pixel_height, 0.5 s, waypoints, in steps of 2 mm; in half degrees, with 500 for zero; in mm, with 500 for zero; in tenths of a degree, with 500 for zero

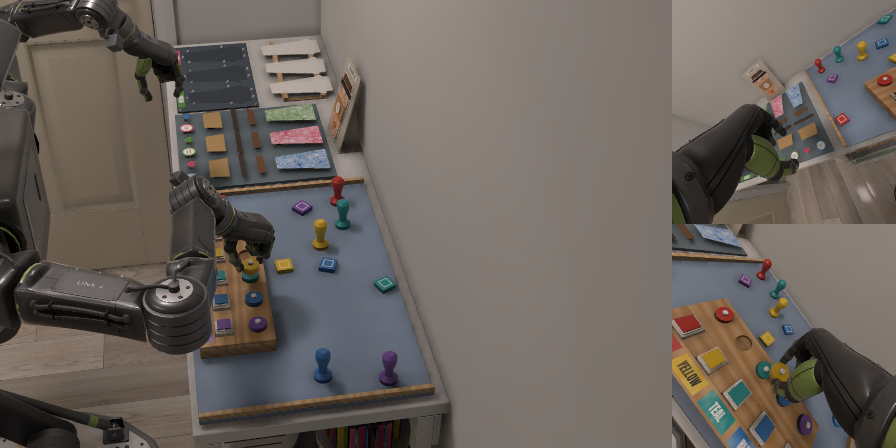R -144 1156 1340, 1 100 0, 84 -1 55, 15, tips 15 25 124, 15 66 126, 7 45 63, -10 42 56, -22 42 51. L -344 1017 1705, 0 100 -1, -95 0 -30, 26, tips 15 -18 125, 15 -76 126, 6 -43 74, -10 -40 66, -22 -39 59. Base. Camera 2046, 1 62 78, 100 -1 0

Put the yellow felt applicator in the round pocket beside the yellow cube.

R246239438500486500485t502516496i503485495m500500500r500500500l501500500 L162092514500500500501t500501500i500500500m500500500r500500500l500500500 B500500500
